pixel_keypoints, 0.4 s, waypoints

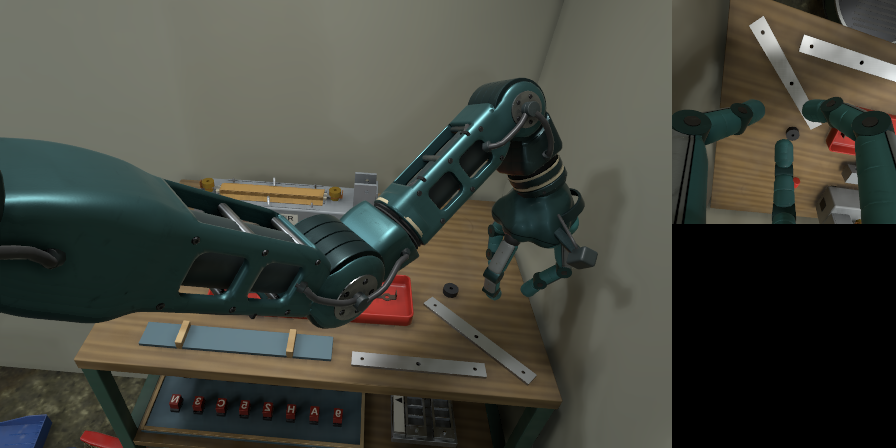R 234 78 638, -9 80 60, -95 -25 20, 39, tips 0 -28 152, 24 14 152, -24 14 152. Base. Camera 574, 4 -78 -63

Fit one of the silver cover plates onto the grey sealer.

R682532568679637560635618561t500500500i500500500m500499500 B500500500
